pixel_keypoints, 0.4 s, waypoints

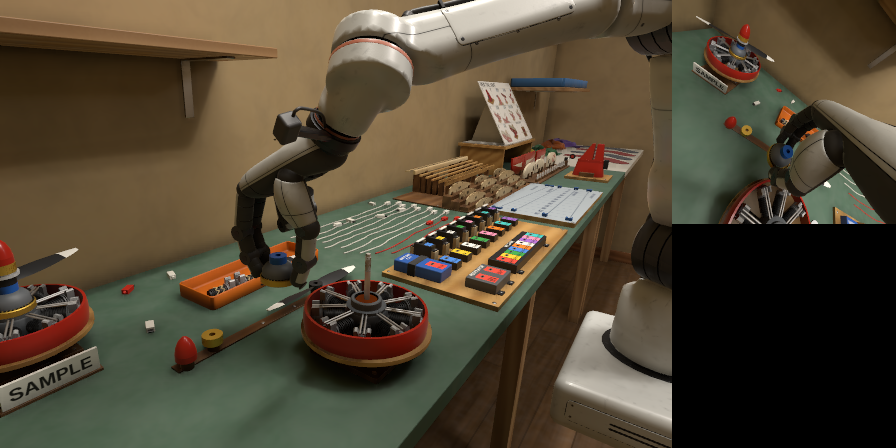R -76 60 589, 2 95 32, -78 -19 60, 46, tips 22 33 176, 34 101 178, 9 101 178, -14 61 79, -31 59 72. Base. Camera 334, 1 -96 -29

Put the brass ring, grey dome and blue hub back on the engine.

R513343419532493431500482420t501509498i500495499m500495499r500500500l501500500
